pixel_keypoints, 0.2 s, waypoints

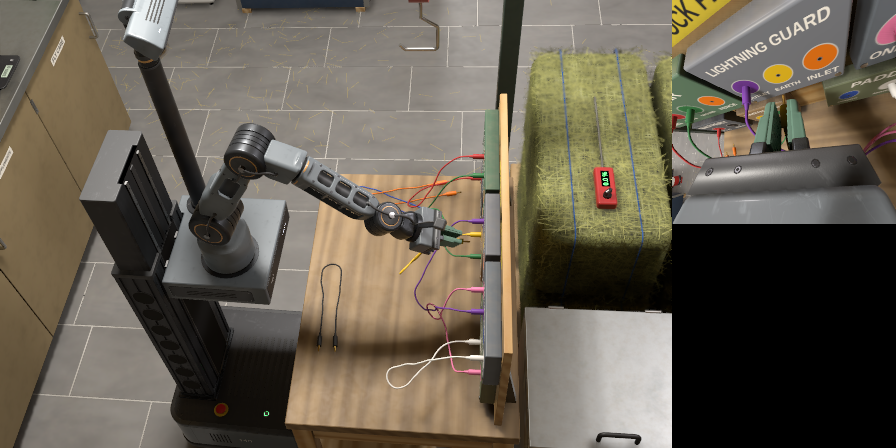R 279 34 1892, 91 24 34, -11 93 -36, 11. Base. Camera 1812, -10 -60 -79

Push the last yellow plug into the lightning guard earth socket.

R576503499620514498620526500 B500500500
